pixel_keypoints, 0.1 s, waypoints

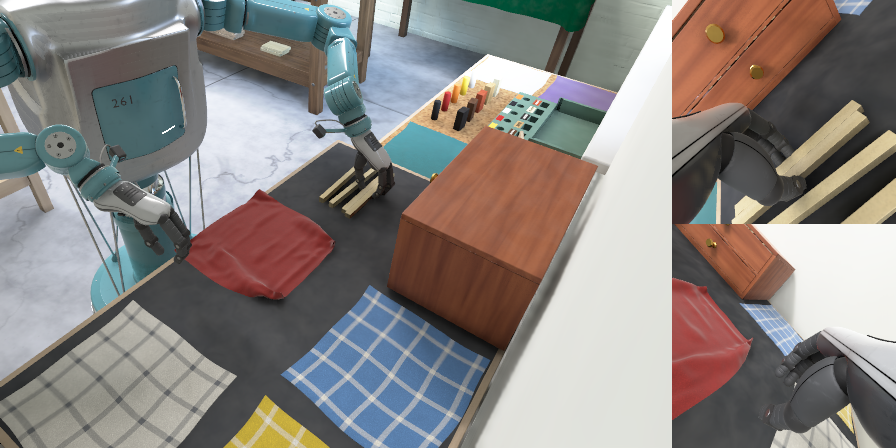R -284 44 802, 18 80 57, 90 10 -42, 36, tips 15 21 125, 21 73 125, 4 72 126. L 80 -82 1106, -6 74 67, -81 -43 40, 24, tips 15 -27 124, 21 -65 125, 4 -65 126. Base. Camera 687, 6 -74 -67

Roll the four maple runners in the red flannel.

R305449500323534499345540502t500500500i500501500m500500500 L539380496528441494539448500t501484496i500510497m500506498 B500500500
